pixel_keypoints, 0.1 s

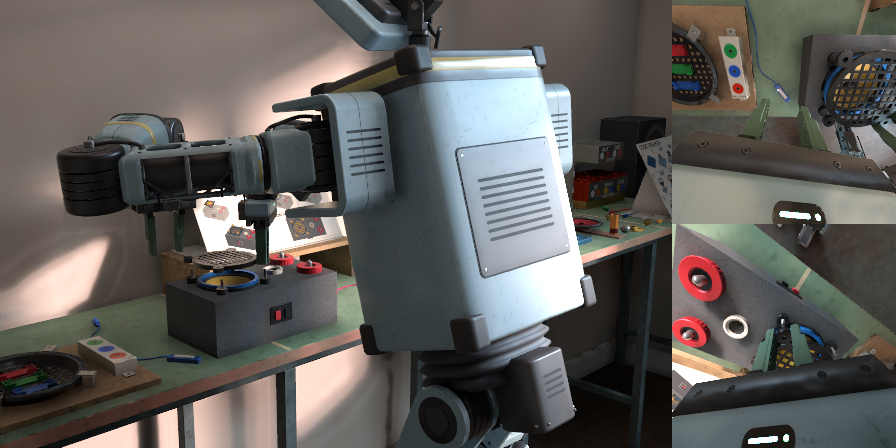R -147 66 1596, 0 98 21, -5 21 -98, 20. L -320 43 1495, 0 98 22, 87 -11 49, 40. Base. Camera 576, 0 -98 -22

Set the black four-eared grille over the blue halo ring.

R427463501429549494428552507 L327439500
